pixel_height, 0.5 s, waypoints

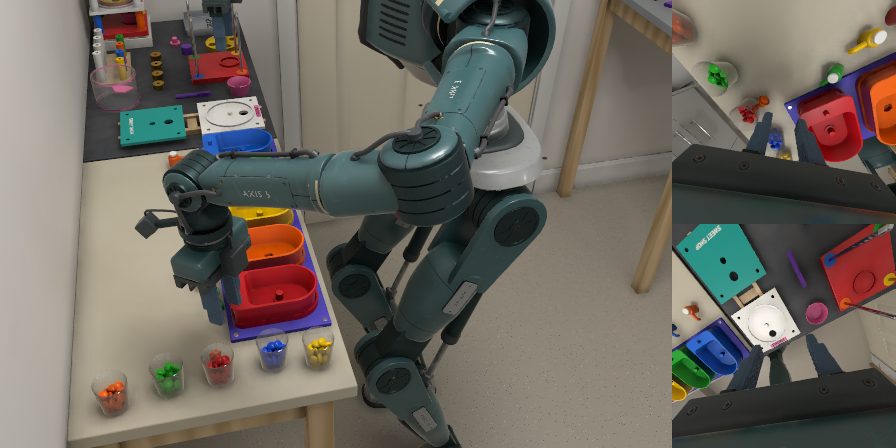R -227 632 1383, 0 100 0, 7 0 100, 60. L -156 725 718, 8 100 -4, 45 0 89, 33. Base. Camera 801, 0 63 78, 100 0 0

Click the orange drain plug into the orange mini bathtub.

R223036169 L206327058498530497500 B500500500
